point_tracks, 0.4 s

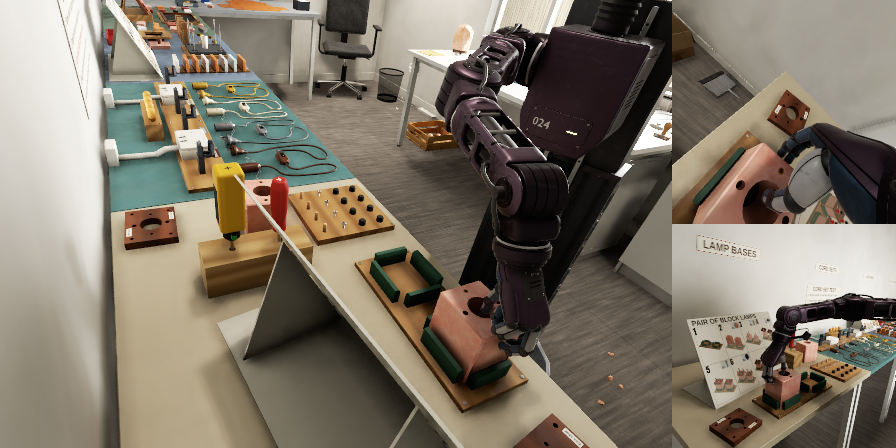R 226 141 556, -25 59 76, 35 79 -50, 40, tips 13 13 104, 20 66 105, 5 66 105, -9 35 52, -19 34 48. Base. Camera 519, 10 -81 -57
0: (555.5, 283.1, 0.464)
1: (485.6, 304.9, 0.571)
2: (509.5, 344.6, 0.541)
3: (0.013, 0.013, 0.104)
4: (0.020, 0.066, 0.105)
5: (0.005, 0.066, 0.105)
6: (-0.009, 0.035, 0.052)
7: (-0.019, 0.034, 0.048)
base: (0.000, 0.000, 0.000)

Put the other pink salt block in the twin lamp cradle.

0: (550.7, 244.9, 0.455)
1: (482.7, 273.8, 0.563)
2: (504.8, 312.7, 0.532)
4: (0.020, 0.065, 0.105)
6: (-0.009, 0.035, 0.055)
